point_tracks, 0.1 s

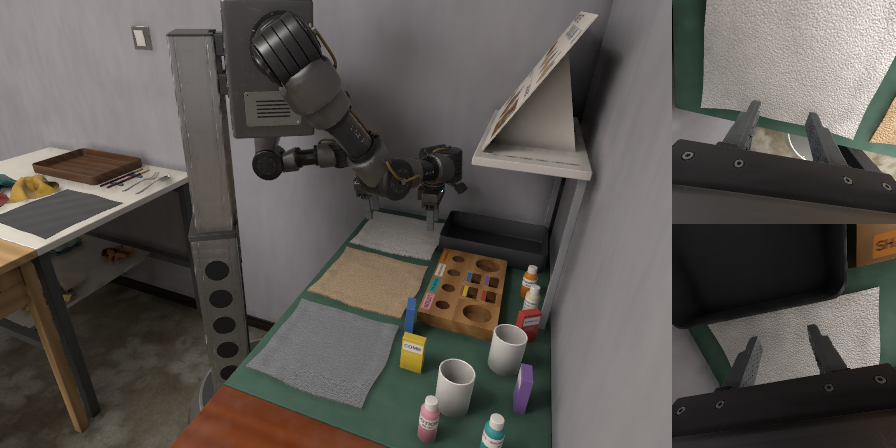R 298 -7 1349, 8 87 49, -39 48 -79, 55. L 118 -43 1414, 17 88 44, -39 47 -79, 55. Base. Camera 668, 1 -89 -45
0: (432.8, 185.4, 1.291)
1: (434.1, 215.1, 1.379)
2: (428.9, 226.8, 1.320)
10: (366.3, 175.3, 1.361)
11: (367.7, 215.1, 1.384)
12: (375.2, 204.7, 1.443)
base: (0.000, 0.000, 0.000)

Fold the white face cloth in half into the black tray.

0: (433.5, 191.4, 1.301)
1: (433.3, 221.2, 1.389)
2: (428.1, 232.3, 1.328)
10: (368.3, 181.5, 1.370)
11: (367.0, 220.9, 1.395)
12: (374.6, 210.8, 1.454)
